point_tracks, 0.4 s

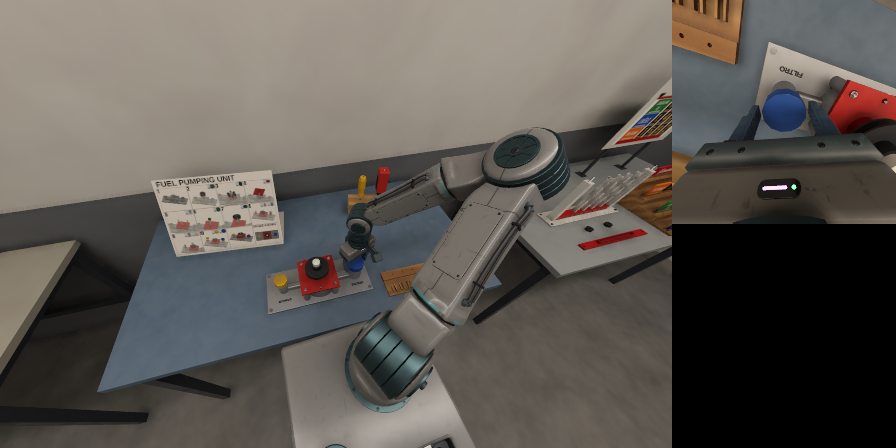R 68 134 781, 0 66 75, -80 45 -40, 69. Base. Camera 759, 0 -66 -75
0: (357.2, 240.6, 0.691)
1: (364.0, 254.9, 0.798)
2: (344.5, 268.1, 0.763)
base: (0.000, 0.000, 0.000)

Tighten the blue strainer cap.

0: (357.0, 240.7, 0.690)
1: (361.9, 256.4, 0.794)
2: (346.7, 266.6, 0.767)
